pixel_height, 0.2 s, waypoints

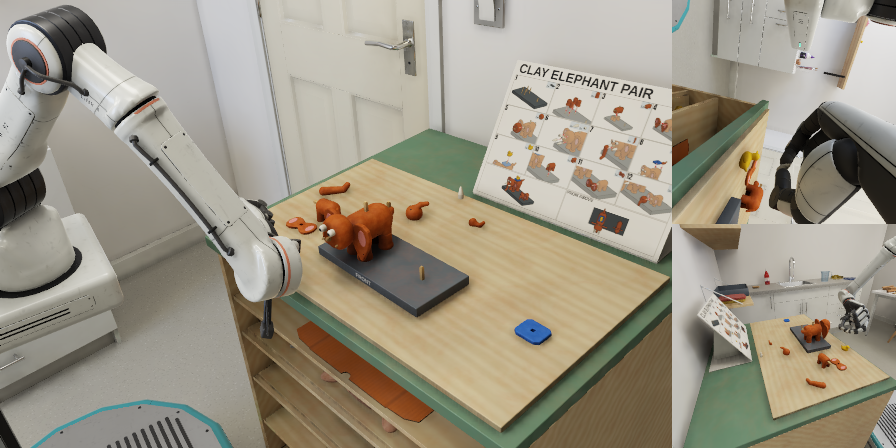R -178 638 1017, 39 43 81, -88 -9 47, 0, tips 24 52 154, 26 78 156, 9 64 89, -15 61 79, -31 59 72. Base. Camera 730, -6 52 85, 99 11 0

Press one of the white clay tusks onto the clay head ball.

R301243099547539503500t501508496i501493496m500500500r500501500l501499500 B500500500
